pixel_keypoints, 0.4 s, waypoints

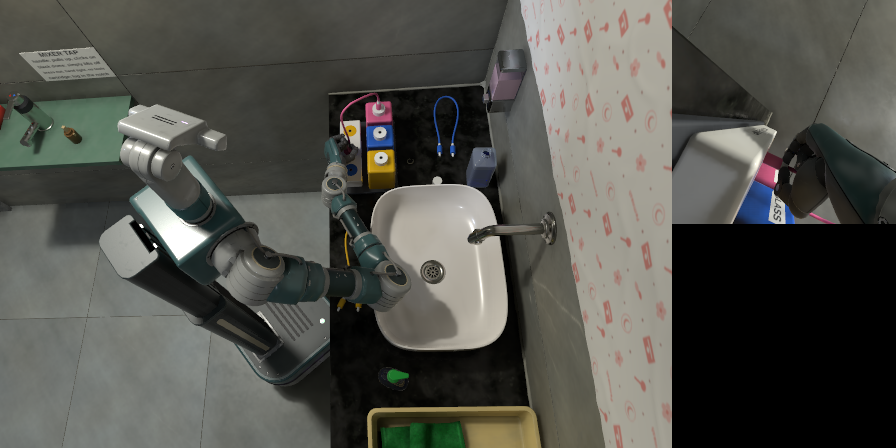R 49 -252 1470, 68 -56 48, -73 -61 32, 0, tips 17 37 105, 19 54 107, 7 45 63, -10 43 56, -22 42 51. Base. Camera 1348, -10 -38 -92

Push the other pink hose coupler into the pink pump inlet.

R488403499518379498512372501t503514492i503484490m500500500r500500500l500500500 B500500500
